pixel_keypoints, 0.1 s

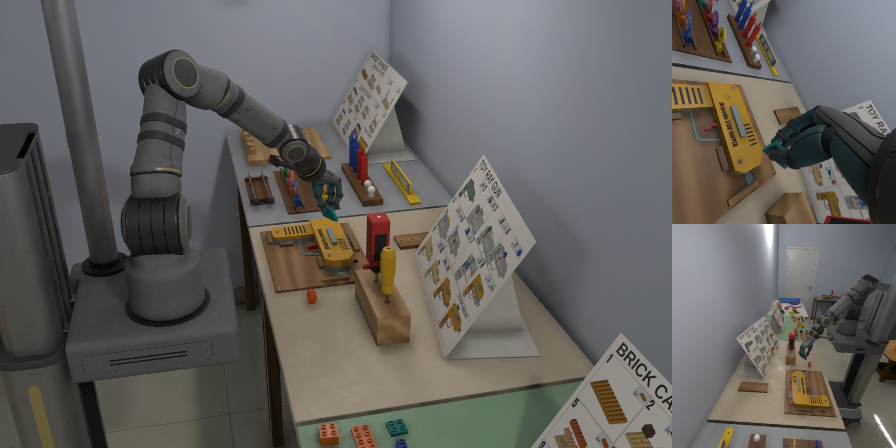R -20 -37 1647, 1 89 46, 75 -31 59, 3, tips 13 32 105, 20 47 105, 6 48 105. Base. Camera 901, -1 -89 -46

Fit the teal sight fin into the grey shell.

R490400501489475503495471500t502513496i499493498m499494497
